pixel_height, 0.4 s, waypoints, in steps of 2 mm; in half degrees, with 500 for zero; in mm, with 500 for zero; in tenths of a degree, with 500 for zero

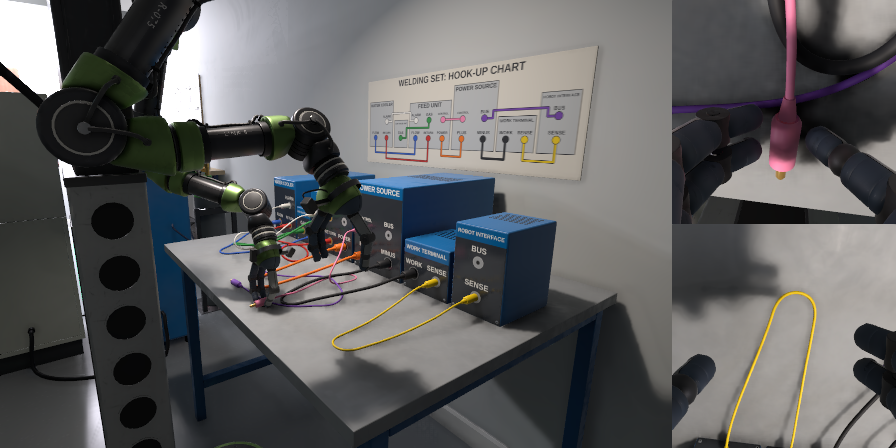R 9 229 714, 4 100 5, -78 0 62, 85, tips 0 -51 145, 12 50 146, -12 50 147. L -185 410 945, -10 100 -2, 60 4 -80, 26, tips 0 22 146, 12 -21 146, -12 -21 147. Base. Camera 1230, 0 22 97, 100 0 0

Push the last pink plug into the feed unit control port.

R340256501500500500501t500500500i500500500m500499500 L263298409500500500491t500495500i500504501m500506500 B500500500
